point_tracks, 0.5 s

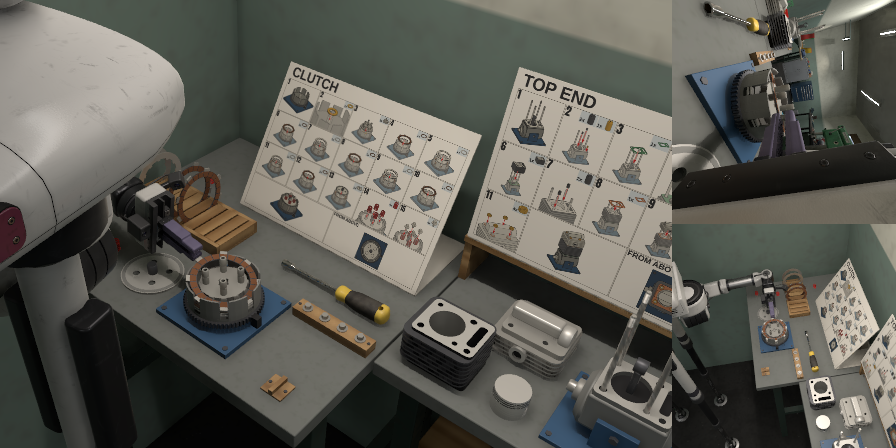R -237 43 1185, 76 54 -36, 20 -72 -67, 6. Base. Camera 1643, 6 -80 -59
0: (144.0, 210.1, 1.228)
1: (191.6, 254.1, 1.194)
2: (192.6, 243.1, 1.176)
base: (0.000, 0.000, 0.000)

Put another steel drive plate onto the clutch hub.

0: (137.0, 200.1, 1.226)
1: (184.5, 244.3, 1.192)
2: (185.4, 232.4, 1.174)
